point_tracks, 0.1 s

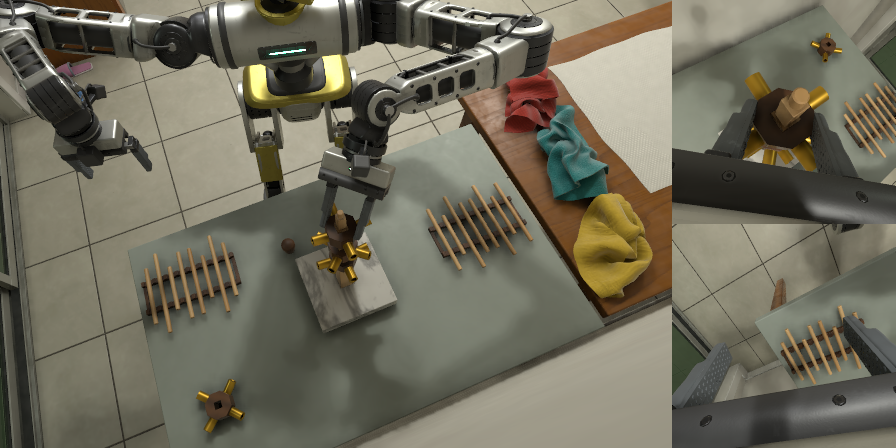R -444 -113 901, 4 42 91, 99 -13 2, 110. L 10 3 751, -24 88 40, -92 -34 20, 51. Base. Camera 1005, -4 -42 -91
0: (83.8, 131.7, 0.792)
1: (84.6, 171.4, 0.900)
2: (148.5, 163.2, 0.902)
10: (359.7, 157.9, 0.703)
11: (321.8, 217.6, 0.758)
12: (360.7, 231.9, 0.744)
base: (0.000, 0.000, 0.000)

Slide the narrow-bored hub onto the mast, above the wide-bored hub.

0: (83.8, 131.7, 0.792)
1: (84.6, 171.3, 0.900)
2: (148.5, 163.2, 0.902)
10: (359.6, 161.7, 0.713)
11: (324.9, 221.2, 0.767)
12: (357.9, 233.5, 0.755)
